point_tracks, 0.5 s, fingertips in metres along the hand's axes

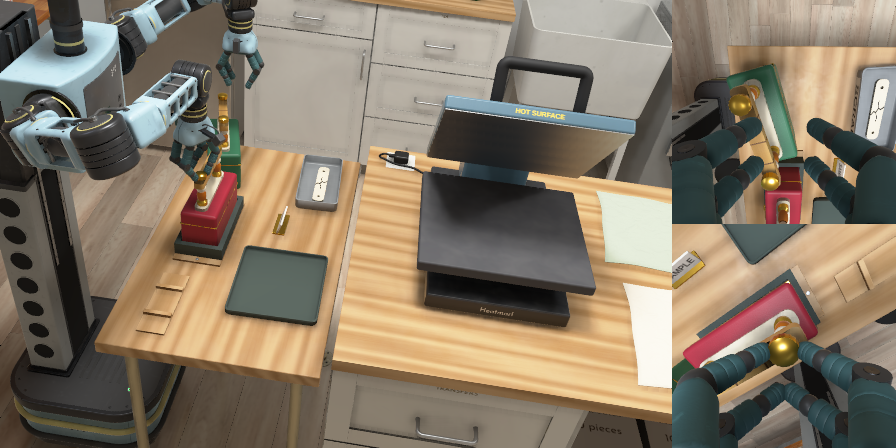R -311 -121 1545, -9 78 61, -64 43 -64, 18, tips 18 -17 130, 19 17 130, -19 6 127, -19 -5 127. L -245 -371 1787, -8 78 62, 99 15 -5, 35, tips 18 26 131, 19 -25 131, -19 -25 131, -19 25 131. Base. Camera 1090, 9 -78 -61
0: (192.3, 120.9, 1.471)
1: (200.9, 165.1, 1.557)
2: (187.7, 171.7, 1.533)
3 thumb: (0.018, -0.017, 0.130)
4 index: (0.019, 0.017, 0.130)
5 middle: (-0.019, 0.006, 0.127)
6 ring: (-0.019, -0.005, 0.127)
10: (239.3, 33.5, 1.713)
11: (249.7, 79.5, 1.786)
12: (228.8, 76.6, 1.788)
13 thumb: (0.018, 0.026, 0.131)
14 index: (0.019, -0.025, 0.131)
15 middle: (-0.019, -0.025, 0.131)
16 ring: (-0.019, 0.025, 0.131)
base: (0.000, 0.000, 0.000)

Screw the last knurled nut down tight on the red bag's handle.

0: (201.9, 120.1, 1.476)
1: (208.3, 168.8, 1.547)
2: (198.9, 166.2, 1.552)
3 thumb: (0.018, -0.004, 0.125)
4 index: (0.019, -0.005, 0.120)
5 middle: (-0.019, -0.004, 0.122)
6 ring: (-0.019, 0.005, 0.122)
10: (239.2, 33.5, 1.713)
11: (249.7, 79.6, 1.785)
12: (228.7, 76.6, 1.788)
13 thumb: (0.018, 0.025, 0.131)
